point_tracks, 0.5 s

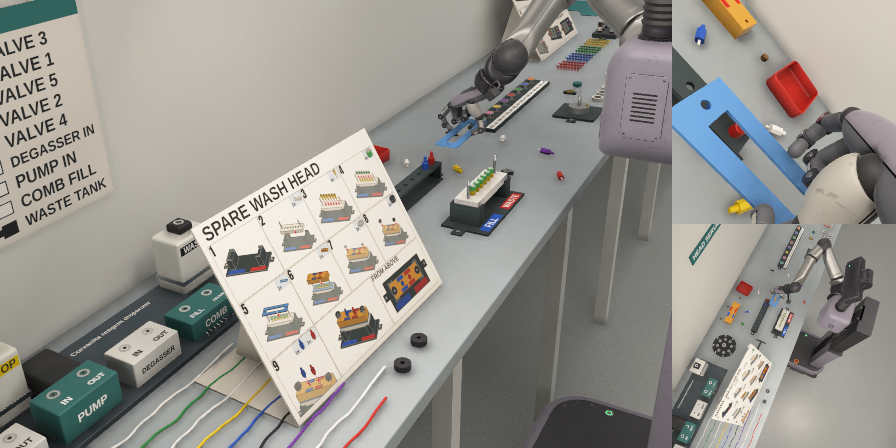R 275 -197 1676, 5 89 46, -84 -21 50, 28, tips 13 12 91, 13 68 92, 6 38 53, -8 36 47. Base. Camera 711, -5 -89 -45
0: (462.3, 79.4, 1.621)
1: (471.1, 134.5, 1.664)
2: (450.7, 131.1, 1.688)
3: (0.013, 0.012, 0.091)
4: (0.013, 0.068, 0.092)
5: (0.006, 0.038, 0.053)
6: (-0.008, 0.036, 0.047)
base: (0.000, 0.000, 0.000)

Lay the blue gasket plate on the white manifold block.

0: (480.5, 97.2, 1.499)
1: (486.4, 155.4, 1.545)
2: (471.0, 152.9, 1.561)
3: (0.013, 0.019, 0.089)
4: (0.014, 0.059, 0.089)
